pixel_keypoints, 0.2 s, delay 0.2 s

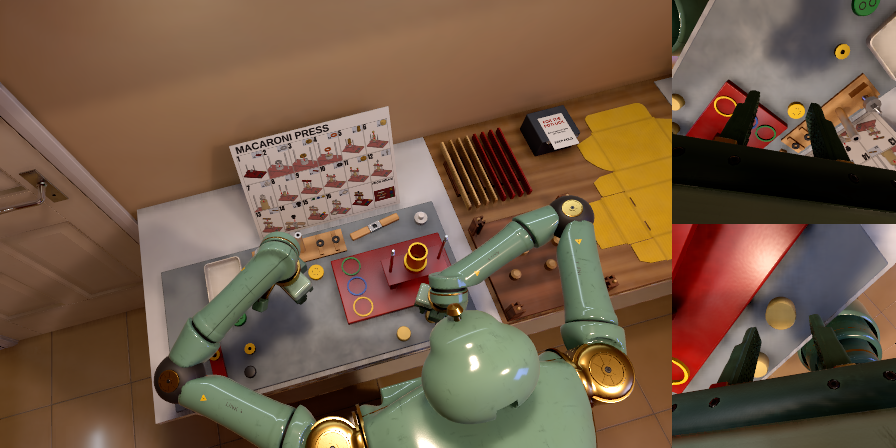R 248 222 1182, 6 43 90, 93 31 -21, 52. L -98 151 1083, 5 44 90, -70 -62 34, 50. Base. Camera 1240, -5 -43 -90

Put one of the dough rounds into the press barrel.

R604611500584624500612639500 L447574510445585508466616509 B500500500
